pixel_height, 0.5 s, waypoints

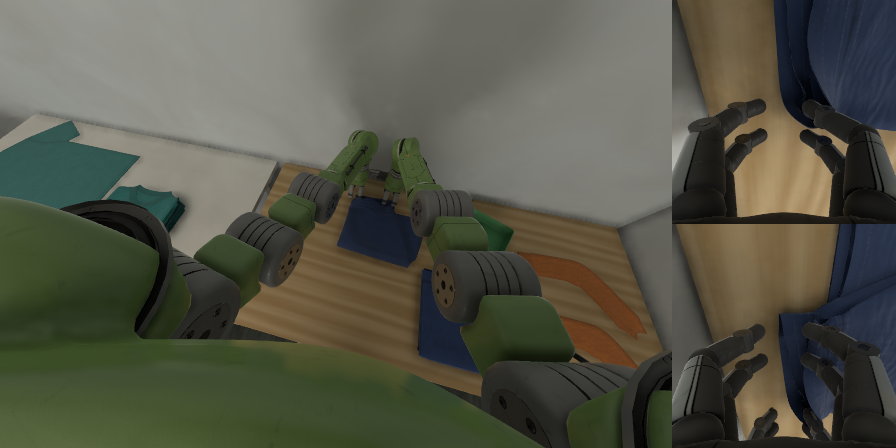R 218 749 536, 1 100 5, -25 5 -97, 37, tips 18 -26 146, 18 27 146, -18 27 146, -18 -27 146. L 86 747 564, 1 100 4, -25 4 -97, 37, tips 19 26 146, 18 -27 146, -18 -26 147, -18 26 147. Base. Camera 790, 0 88 48, 100 0 0

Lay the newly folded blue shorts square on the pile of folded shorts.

R390191070503499499501t500499500i500500500m500501501r500500500 L357185070504500499501t500501500i500500500m500500500r500500500 B500500500
